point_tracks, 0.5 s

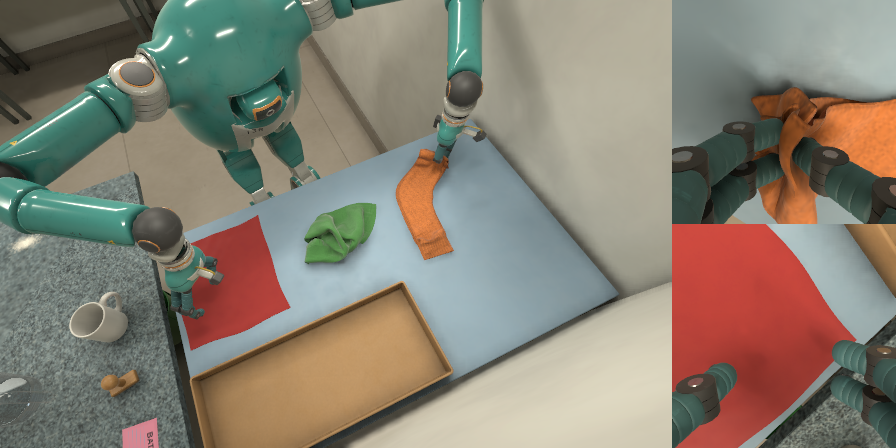R -285 151 734, 0 61 80, -29 76 -58, 56, tips 0 -37 146, 12 36 147, -12 36 147. L 290 -189 938, 7 42 90, -50 80 -33, 2, tips 0 13 146, 12 -7 147, -12 -6 147. Base. Camera 833, -5 -45 -89
0: (182.8, 264.7, 0.638)
1: (211.7, 278.0, 0.756)
2: (193.3, 309.1, 0.712)
3: (0.000, -0.037, 0.146)
4: (0.012, 0.036, 0.147)
5: (-0.012, 0.036, 0.147)
10: (450.5, 124.8, 0.830)
11: (438.6, 157.3, 0.935)
12: (441.7, 151.5, 0.942)
13: (0.000, 0.013, 0.146)
14: (0.012, -0.007, 0.147)
15: (-0.012, -0.006, 0.147)
base: (0.000, 0.000, 0.000)

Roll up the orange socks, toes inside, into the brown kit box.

0: (182.8, 264.8, 0.638)
1: (211.7, 278.0, 0.756)
2: (193.3, 309.2, 0.712)
3: (0.000, -0.038, 0.146)
10: (458.2, 118.5, 0.757)
11: (445.9, 154.7, 0.861)
12: (445.8, 148.3, 0.869)
13: (0.000, -0.004, 0.138)
14: (0.012, 0.006, 0.141)
15: (-0.012, 0.006, 0.141)
